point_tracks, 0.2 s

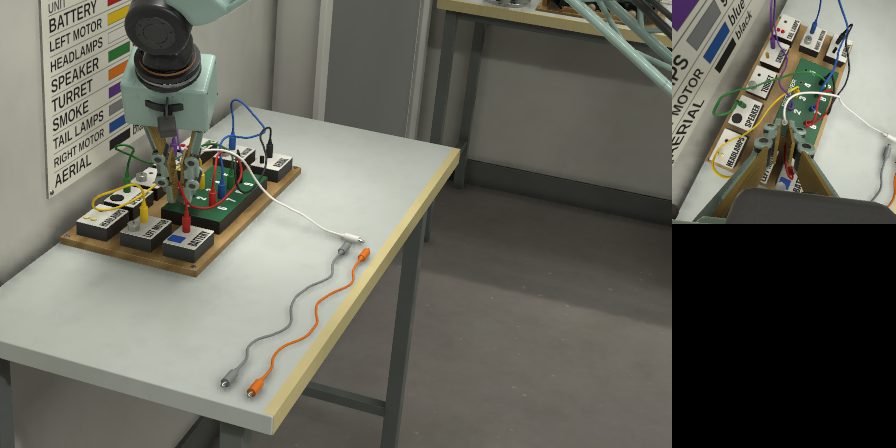R -238 -57 1704, -4 64 76, 99 11 -3, 10. Camera 1577, 8 -89 -44
0: (173.5, 129.9, 1.612)
1: (169.1, 184.5, 1.704)
2: (188.7, 186.5, 1.703)

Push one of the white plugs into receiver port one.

0: (173.4, 136.2, 1.617)
1: (172.4, 191.0, 1.709)
2: (185.3, 192.4, 1.708)
